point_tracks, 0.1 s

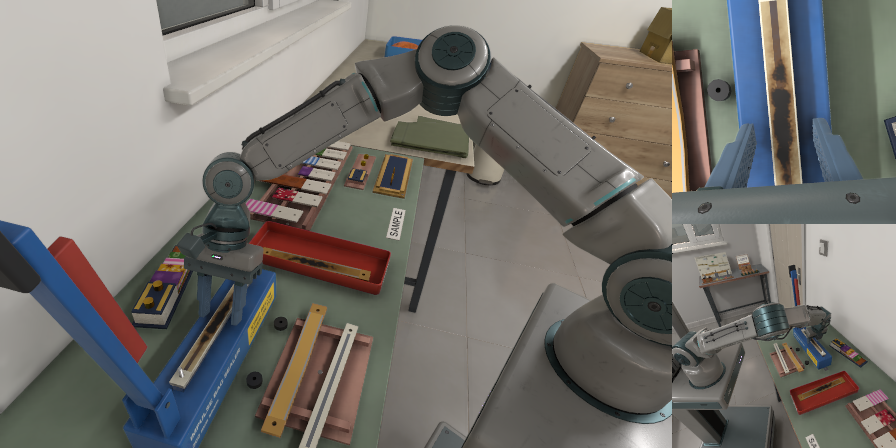R -189 144 648, -15 94 29, -97 -20 16, 46. Base. Camera 609, 7 -80 -59
0: (224.4, 242.8, 0.613)
1: (238.3, 315.8, 0.642)
2: (201.1, 306.2, 0.653)
base: (0.000, 0.000, 0.000)

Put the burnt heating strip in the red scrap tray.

0: (225.2, 244.5, 0.614)
1: (230.2, 315.1, 0.647)
2: (209.3, 309.5, 0.652)
